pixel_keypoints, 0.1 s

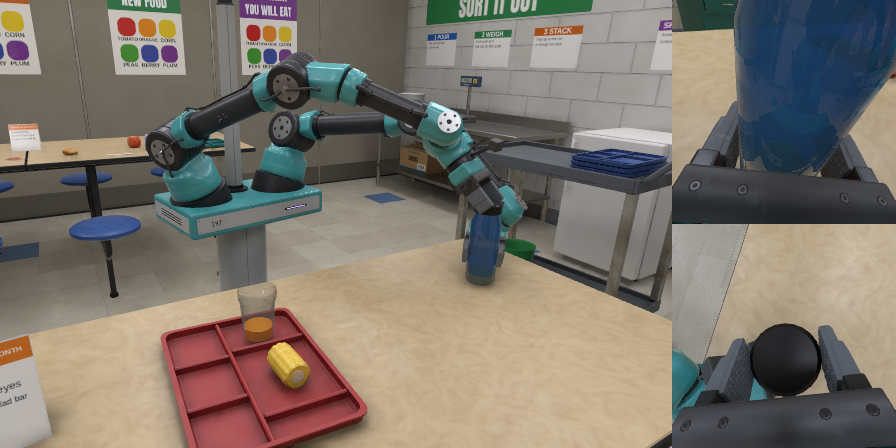R 356 -51 1110, 55 82 -16, -59 25 -77, 63. L 350 76 1147, -35 37 -86, -94 -12 33, 68. Camera 500, 2 -95 -32

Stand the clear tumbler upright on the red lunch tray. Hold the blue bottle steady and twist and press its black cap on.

R623404509658463494643472507 L648517500627542498661550501
